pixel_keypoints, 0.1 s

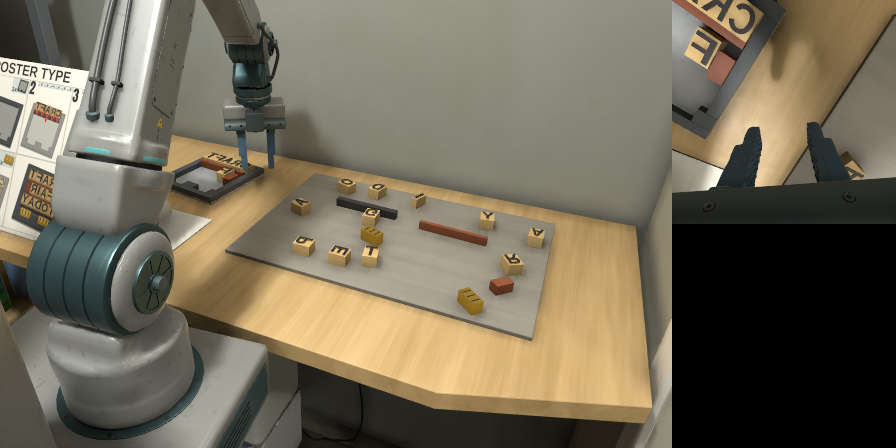R -152 -121 1033, -1 86 51, 99 -6 13, 39. Base. Camera 503, 2 -86 -51

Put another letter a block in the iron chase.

R430323480419413489450416474 B500500500
